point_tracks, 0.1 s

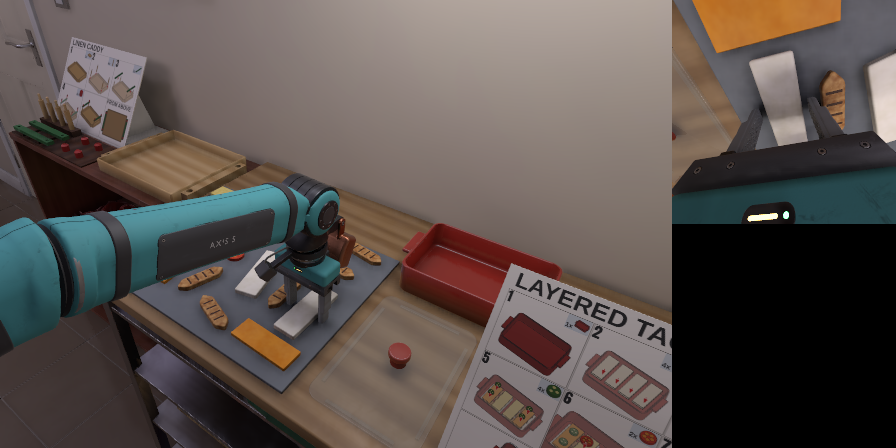R -54 153 819, -3 82 57, -81 -36 46, 64. Camera 620, 3 -82 -57
0: (306.0, 255.1, 0.750)
1: (324.3, 315.5, 0.799)
2: (289.0, 295.4, 0.838)

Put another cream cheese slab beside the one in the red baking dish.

0: (306.0, 256.9, 0.752)
1: (319.6, 314.6, 0.806)
2: (293.3, 299.3, 0.836)
